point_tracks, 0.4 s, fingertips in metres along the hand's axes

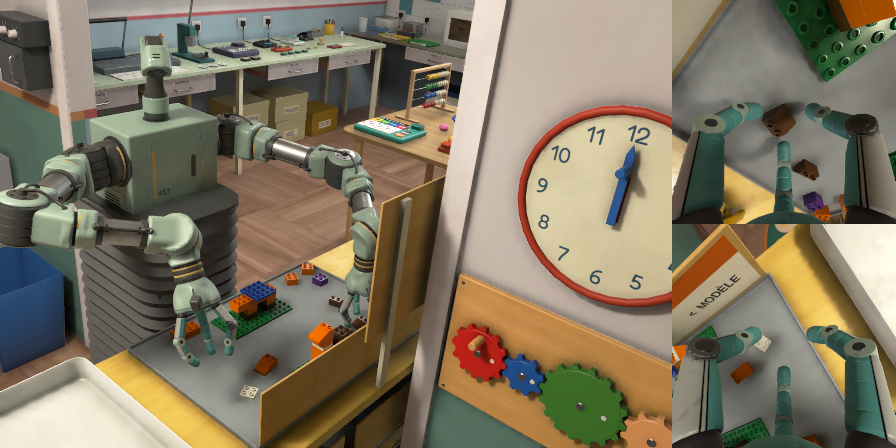R -246 253 1246, 26 96 8, -93 22 30, 59, tips 0 -37 147, 33 19 147, -33 19 147. L 59 235 1572, -8 89 44, -76 23 -61, 56, tips 0 36 147, 31 -18 147, -31 -18 147. Base. Camera 1723, 8 -90 -44
0: (193.8, 293.0, 1.236)
1: (228.0, 347.7, 1.234)
2: (193.2, 354.2, 1.258)
3 thumb: (0.000, -0.037, 0.147)
4 index: (0.033, 0.019, 0.147)
5 middle: (-0.033, 0.019, 0.147)
10: (363.5, 276.1, 1.520)
11: (347.4, 322.4, 1.549)
12: (369.9, 312.5, 1.595)
13 thumb: (0.000, 0.036, 0.147)
14 index: (0.031, -0.018, 0.147)
15 middle: (-0.031, -0.018, 0.147)
base: (0.000, 0.000, 0.000)

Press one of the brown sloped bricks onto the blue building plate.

0: (193.8, 292.9, 1.237)
1: (227.9, 347.6, 1.234)
2: (193.2, 354.1, 1.258)
3 thumb: (0.000, -0.037, 0.146)
4 index: (0.032, 0.018, 0.147)
10: (363.3, 277.5, 1.521)
11: (347.3, 323.7, 1.551)
12: (369.8, 313.8, 1.597)
